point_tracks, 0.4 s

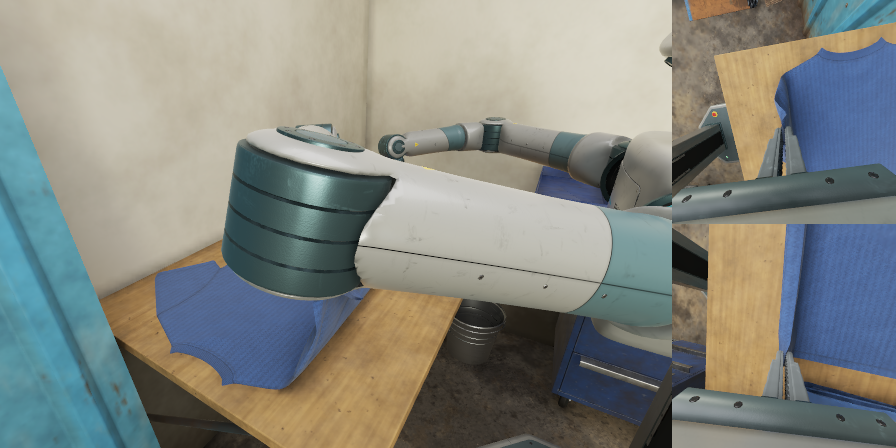R 216 12 1117, 19 94 30, -83 -1 55, 4. L -18 115 660, 6 92 38, -85 -15 50, 6. Base. Camera 538, -1 -91 -41
0: (397.9, 190.5, 1.081)
1: (406.4, 226.9, 1.110)
2: (399.3, 226.8, 1.123)
10: (320.9, 225.7, 0.614)
11: (320.0, 282.6, 0.667)
12: (331.5, 285.9, 0.654)
base: (0.000, 0.000, 0.000)

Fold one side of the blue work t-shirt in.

0: (385.4, 187.5, 1.100)
1: (396.7, 222.9, 1.123)
2: (391.1, 223.4, 1.135)
10: (275.7, 211.7, 0.660)
11: (278.8, 266.3, 0.712)
12: (289.2, 269.0, 0.698)
